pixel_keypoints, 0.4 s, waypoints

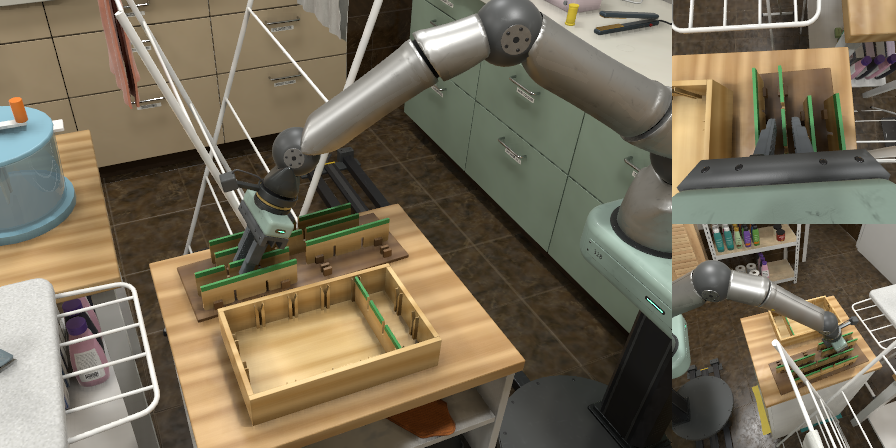R -158 68 1109, -43 82 38, -42 -56 71, 22. Camera 787, 0 -79 -61

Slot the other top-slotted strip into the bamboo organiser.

R435473502412571501404549501
